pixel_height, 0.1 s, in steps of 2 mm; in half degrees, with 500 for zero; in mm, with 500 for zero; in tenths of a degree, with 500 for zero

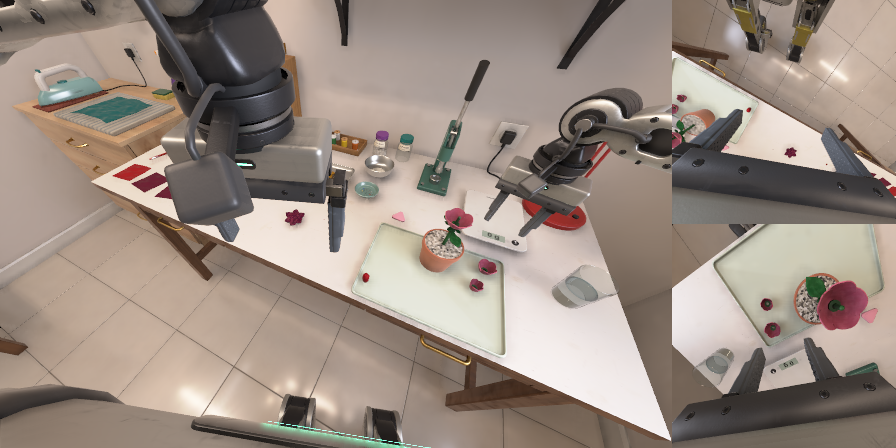R 348 340 303, 0 100 0, -76 0 65, 55. L -61 195 156, 0 100 0, -99 0 12, 110. Base. Camera 1306, 0 75 66, 100 0 0

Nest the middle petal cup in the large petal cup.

R509236462500500500500 L280233555 B500500500
